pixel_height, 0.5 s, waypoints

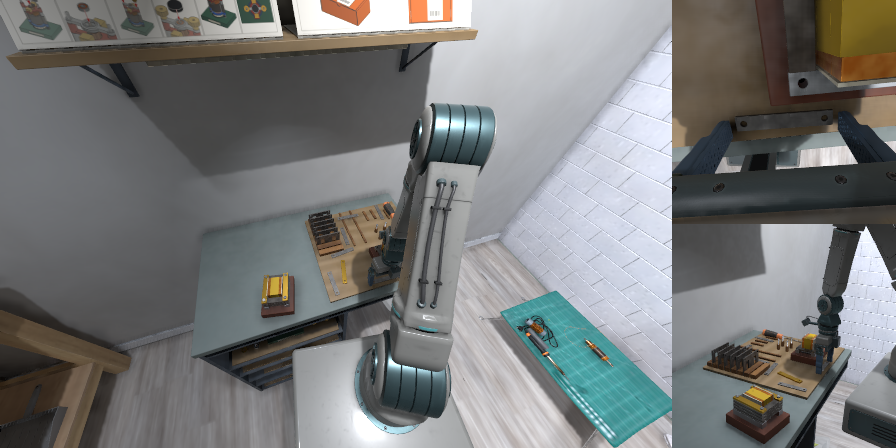R 176 723 406, 0 100 0, 96 0 28, 105. Base. Camera 749, 0 73 68, 100 0 0

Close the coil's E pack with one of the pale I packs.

R384277024500501501489 B500500500
